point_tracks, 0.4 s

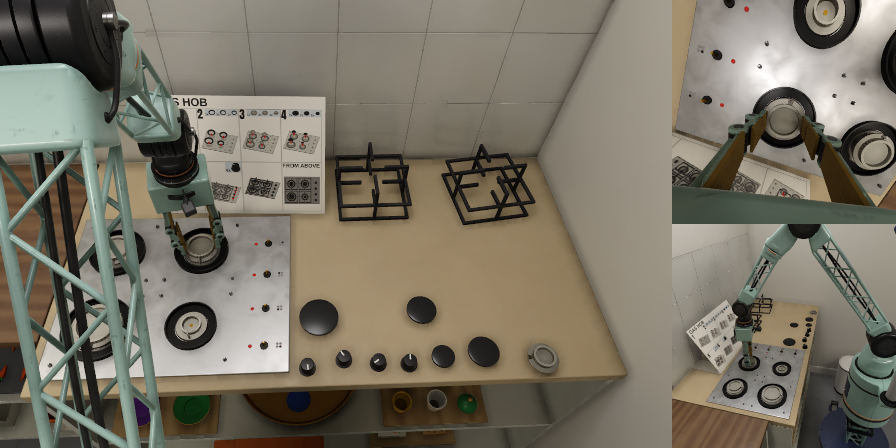R -326 40 1174, -3 61 79, -96 19 -19, 65. Camera 1005, 3 -61 -79
0: (187.9, 207.8, 1.079)
1: (216.2, 236.5, 1.182)
2: (179.9, 243.5, 1.166)

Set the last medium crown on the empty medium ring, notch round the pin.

0: (187.6, 207.5, 1.079)
1: (218.8, 235.8, 1.183)
2: (176.8, 243.7, 1.165)
